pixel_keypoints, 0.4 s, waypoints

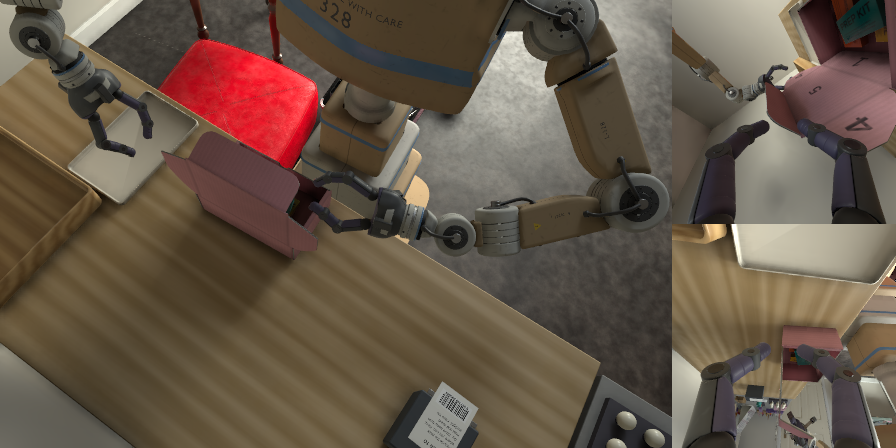R -375 -157 884, 32 58 75, 49 -78 40, 30, tips 0 -24 146, 0 23 146. L -28 -48 806, -95 -28 11, -17 80 57, 32, tips 0 24 146, 0 -25 146. Base. Camera 945, 6 -39 -92

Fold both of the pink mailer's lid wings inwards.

R257300500292391499311360502t500500500i500501500 L558518433493507478498468503i500500500 B500500500
